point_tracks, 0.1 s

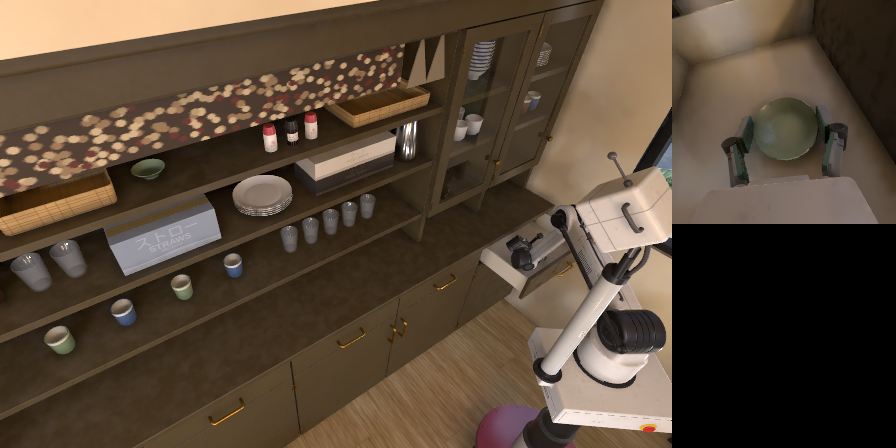R 1073 148 2108, 73 19 66, 45 59 -67, 89. Base. Camera 2272, 1 -75 -66
0: (526.5, 247.5, 2.028)
1: (527.7, 244.4, 2.144)
2: (543.9, 257.4, 2.071)
base: (0.000, 0.000, 0.000)

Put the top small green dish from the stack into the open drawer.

0: (526.6, 247.5, 2.028)
1: (525.1, 242.3, 2.156)
2: (546.8, 259.7, 2.059)
